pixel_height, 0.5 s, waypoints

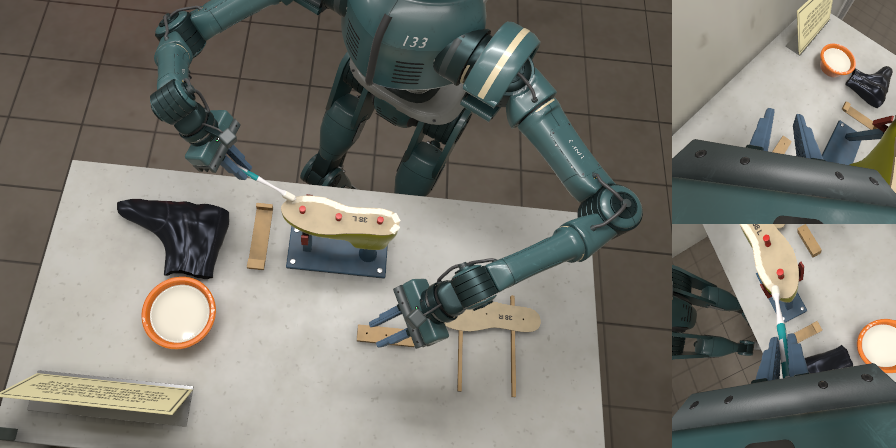R -145 1065 531, 49 85 -19, -36 0 -93, 12. L 124 1083 213, -66 71 -22, -32 -1 95, 28. Base. Camera 1346, 4 93 37, 100 -4 0

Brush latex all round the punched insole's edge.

R233177283500500501488 L380331262 B500500500
